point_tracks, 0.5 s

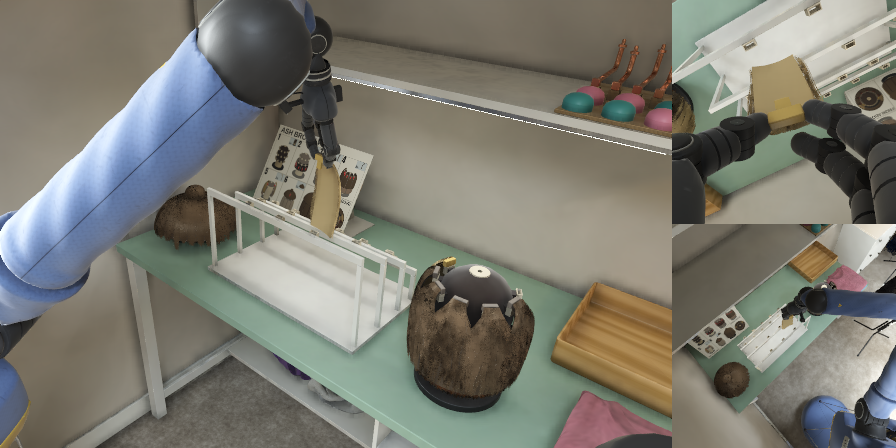R -25 -154 1158, 7 75 66, -35 -60 72, 20, tips 0 -22 176, 15 24 178, -15 17 176. Base. Camera 850, 5 -88 -47
0: (318.6, 104.8, 1.079)
1: (326.7, 158.1, 1.144)
2: (320.6, 148.9, 1.172)
3: (0.000, -0.022, 0.176)
4: (0.015, 0.024, 0.178)
5: (-0.015, 0.017, 0.176)
base: (0.000, 0.000, 0.000)

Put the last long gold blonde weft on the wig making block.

0: (386.9, 99.4, 1.015)
1: (393.7, 154.0, 1.084)
2: (390.5, 147.7, 1.103)
3: (0.000, -0.017, 0.174)
4: (0.015, 0.017, 0.175)
